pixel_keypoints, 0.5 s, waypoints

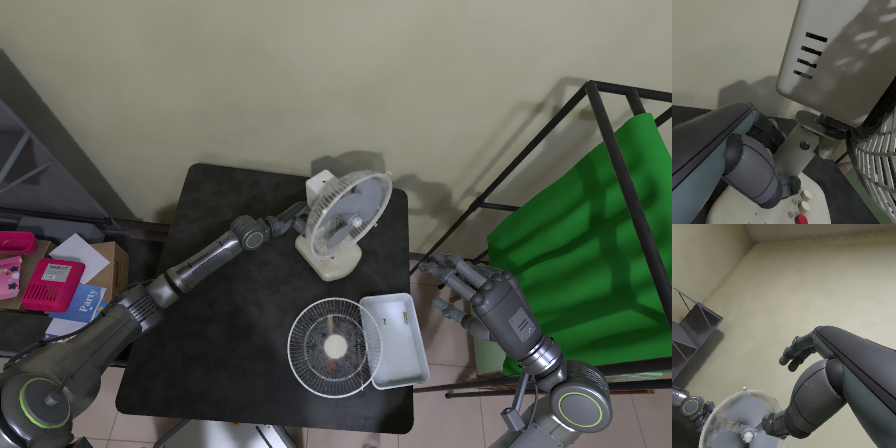R 171 104 609, -59 -27 76, -31 -79 -52, 75, tips 18 9 148, 28 102 149, 8 102 149, -12 47 79, -26 46 71. L -34 11 1100, 79 42 45, -20 87 -46, 38, tips 18 -27 148, 25 -81 149, 5 -84 149, -15 -80 145, -32 -79 130. Camera 1097, 12 -45 -88

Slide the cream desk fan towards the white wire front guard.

R664639499603619501593557496t500500499i500500500m500500500r500500500l501500500 L463479502493514504496496498t504459485i499523493m500513496r500506498l500500500
